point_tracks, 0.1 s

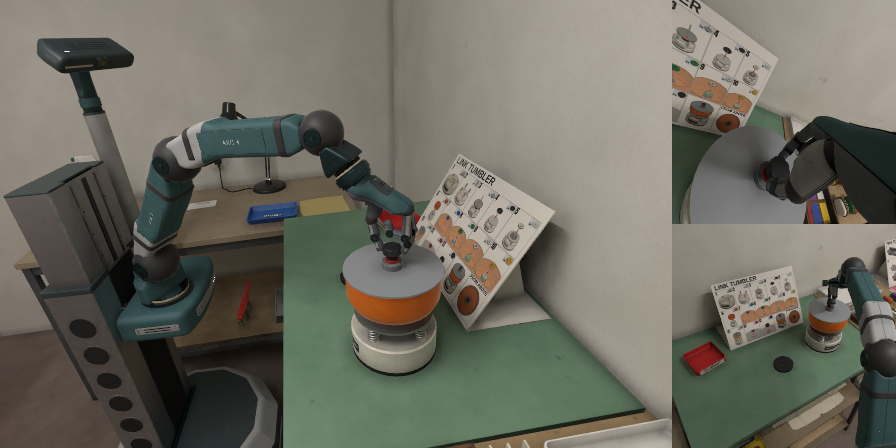R 102 39 668, 8 89 44, 91 11 -41, 17, tips 14 25 124, 16 69 125, 6 45 70. Camera 575, -8 -89 -44
0: (389.7, 182.7, 0.616)
1: (381.3, 243.1, 0.676)
2: (400.7, 245.8, 0.661)
3: (0.014, 0.025, 0.124)
4: (0.016, 0.069, 0.125)
5: (0.006, 0.045, 0.070)

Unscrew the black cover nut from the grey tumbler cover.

0: (389.7, 183.0, 0.615)
1: (385.3, 243.9, 0.672)
2: (396.4, 245.5, 0.664)
3: (0.011, 0.046, 0.119)
4: (0.021, 0.050, 0.119)
